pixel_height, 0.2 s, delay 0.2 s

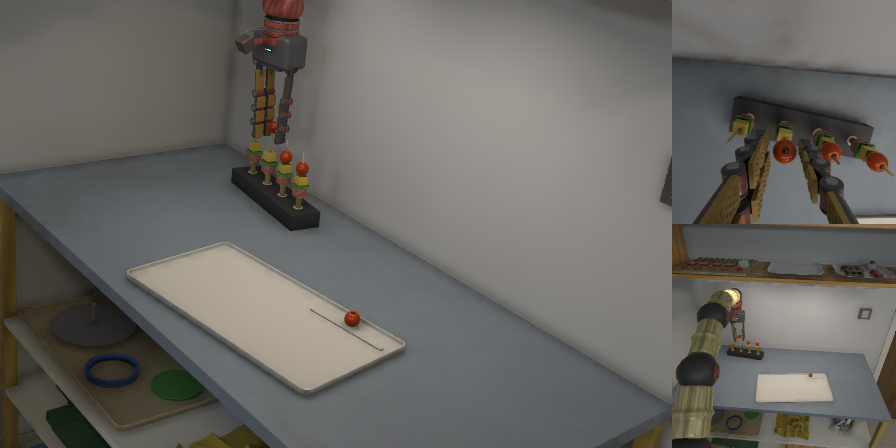R -52 555 1679, 0 100 0, 73 0 -69, 32. Base. Camera 691, 5 40 92, 99 -12 0

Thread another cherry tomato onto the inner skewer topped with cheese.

R272118156 B500500500
